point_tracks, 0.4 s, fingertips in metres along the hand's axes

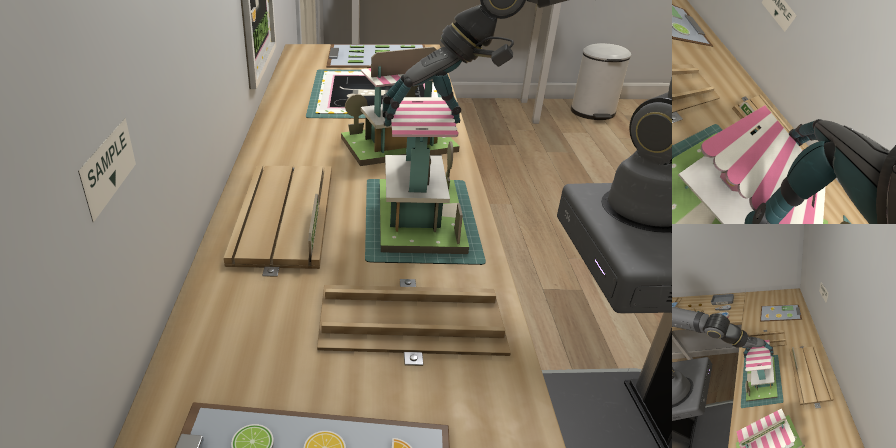R 133 -165 943, 0 83 56, -100 1 -1, 81, tips 13 -17 99, 17 91 103, 3 87 105. Base. Camera 1385, -1 -84 -55
0: (425.7, 43.5, 0.876)
1: (450.6, 118.9, 0.943)
2: (387.4, 119.2, 0.942)
3 thumb: (0.013, -0.017, 0.099)
4 index: (0.017, 0.091, 0.103)
5 middle: (0.003, 0.087, 0.105)
base: (0.000, 0.000, 0.000)

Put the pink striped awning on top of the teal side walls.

0: (425.1, 47.3, 0.879)
1: (449.1, 122.1, 0.946)
2: (387.6, 122.3, 0.945)
3 thumb: (0.013, -0.013, 0.101)
4 index: (0.017, 0.085, 0.105)
5 middle: (0.003, 0.086, 0.105)
